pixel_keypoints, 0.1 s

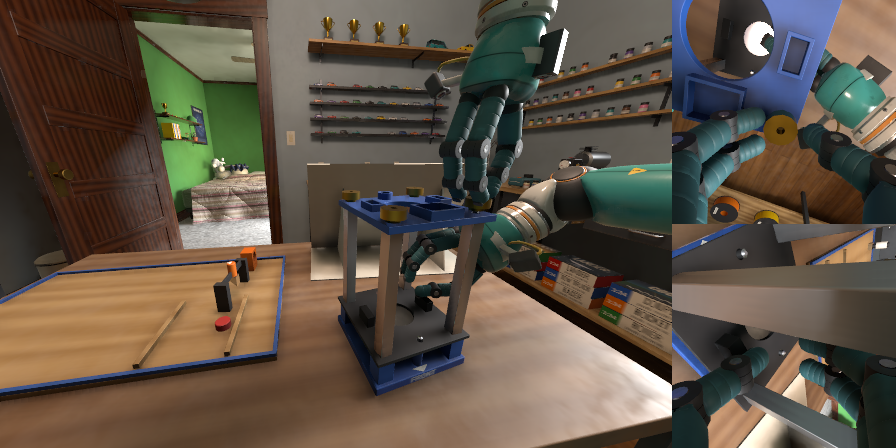R 127 87 349, -81 54 21, -58 -78 -22, 22, tips 0 -20 145, 12 19 146, -12 19 146. L 164 -42 255, 0 95 30, 84 -16 51, 28, tips 0 23 145, 12 -22 146, -12 -22 146. Base. Head 19 17. Camera 285, 0 -96 -30

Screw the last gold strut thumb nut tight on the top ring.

R653522501588598502572566499t500498501i500500500m500500500 L664262504640440540643448463t500500500i500500500m500501500 B500500500
